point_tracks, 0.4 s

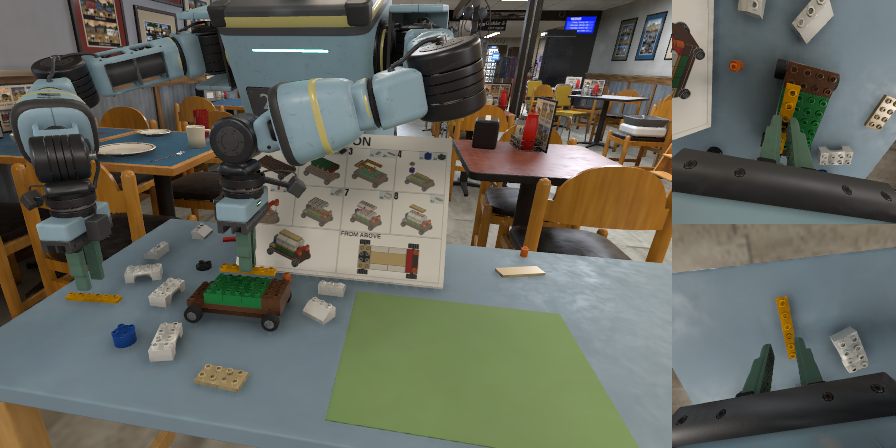R -423 92 687, -2 93 37, 5 -37 93, 27. L -150 64 677, -3 93 36, -14 36 -92, 9. Base. Camera 401, 2 -93 -37
0: (73.5, 211.2, 0.642)
1: (80.4, 283.7, 0.665)
2: (97.3, 270.1, 0.709)
10: (242.6, 193.0, 0.633)
11: (243.7, 264.7, 0.664)
12: (249.4, 257.2, 0.690)
base: (0.000, 0.000, 0.000)

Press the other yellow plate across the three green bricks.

0: (74.0, 211.3, 0.642)
1: (80.7, 283.8, 0.665)
2: (97.6, 270.2, 0.709)
10: (238.8, 193.0, 0.637)
11: (240.9, 263.1, 0.671)
12: (245.2, 257.9, 0.690)
